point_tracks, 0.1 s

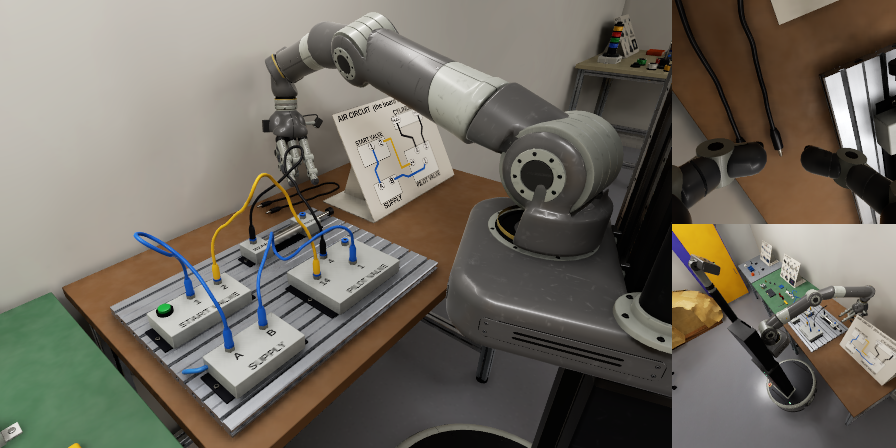R -130 -134 1217, 0 94 33, 40 30 -87, 26, tips 0 -26 158, 30 122 159, 0 23 160, -30 124 157. Base. Camera 590, -1 -87 -50
0: (286.0, 130.0, 1.177)
1: (285.3, 172.5, 1.236)
2: (290.4, 176.0, 1.197)
3: (0.000, -0.026, 0.158)
4: (0.030, 0.122, 0.159)
5: (0.000, 0.023, 0.160)
6: (-0.030, 0.124, 0.157)
base: (0.000, 0.000, 0.000)

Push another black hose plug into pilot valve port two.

0: (286.0, 136.4, 1.187)
1: (285.1, 178.1, 1.247)
2: (290.1, 181.8, 1.208)
4: (0.030, 0.125, 0.156)
6: (-0.030, 0.125, 0.157)
